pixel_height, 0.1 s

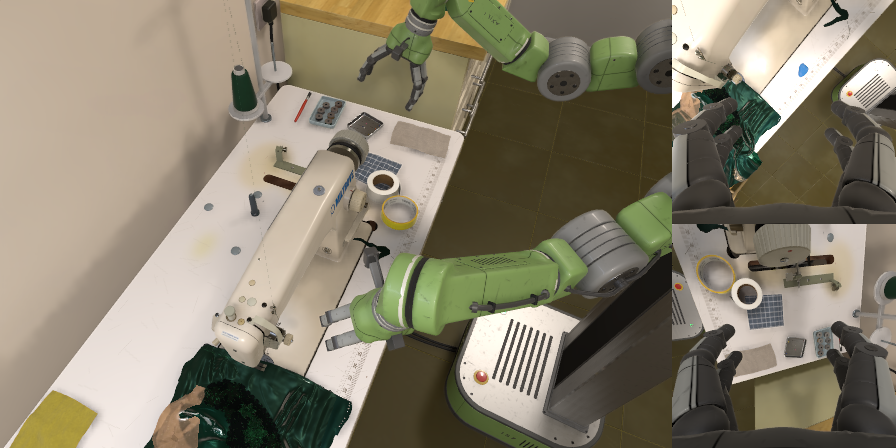R 120 694 887, -31 95 -2, -84 -26 49, 109, tips 18 -63 148, 18 62 149, -18 62 149, -18 -62 149. L 48 705 315, -17 95 28, 96 9 28, 105, tips 18 60 147, 18 -60 147, -18 -60 147, -18 60 147. Camera 963, 0 81 59, 100 0 0

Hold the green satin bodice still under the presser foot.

R382085269535470506503t500499498i500502497m500502497r500498497 L359334239492513507485t500495500i500511500m500511500r500489500
